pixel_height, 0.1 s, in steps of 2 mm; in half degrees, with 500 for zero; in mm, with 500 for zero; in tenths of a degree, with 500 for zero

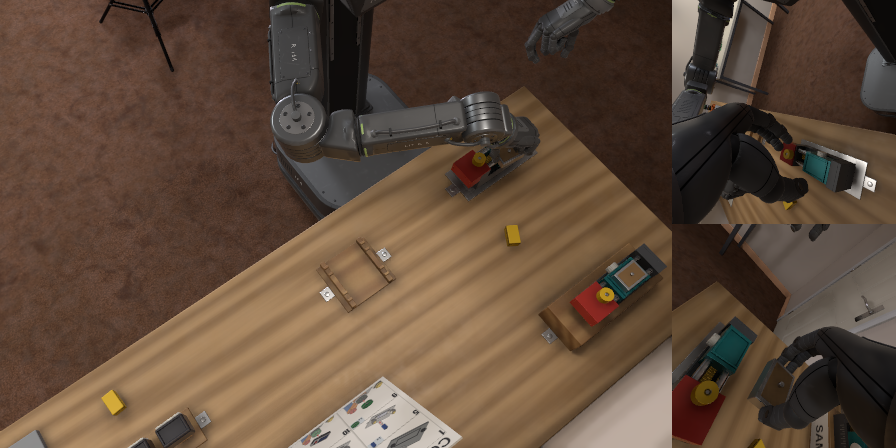R 332 994 568, 10 99 -10, 88 -4 48, 45, tips 12 9 104, 20 67 105, 5 67 105, -8 35 48, -18 34 43. L 403 911 729, 10 95 -28, 99 -8 7, 40, tips 13 -13 104, 20 -65 106, 6 -66 105, -8 -34 55, -17 -33 50. Base. Camera 1955, 0 92 39, 100 0 0

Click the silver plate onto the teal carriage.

R514130470503490505485t501516498i499492499m500492498r500500500l500501499 L549053521500500500501t500500500i500500500m500500500r500500500l500500500 B500500500
